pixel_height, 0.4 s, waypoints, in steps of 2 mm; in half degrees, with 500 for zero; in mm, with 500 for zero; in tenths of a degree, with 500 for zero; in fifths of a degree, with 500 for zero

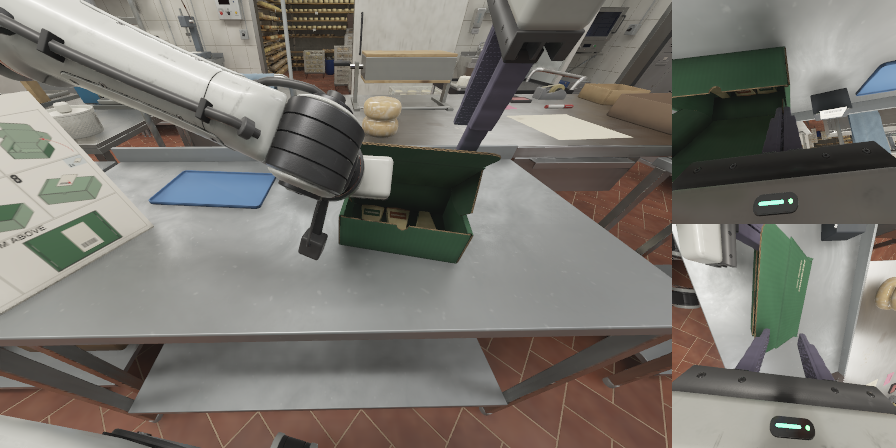R 187 111 329, 7 94 33, 21 -34 92, 53. L 28 233 364, 17 63 76, -98 3 19, 2. Base. Head 13 41. Camera 1172, 0 66 75, 100 0 0

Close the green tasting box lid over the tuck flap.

R465130530500500500501 L350188470499499500524 B500500500
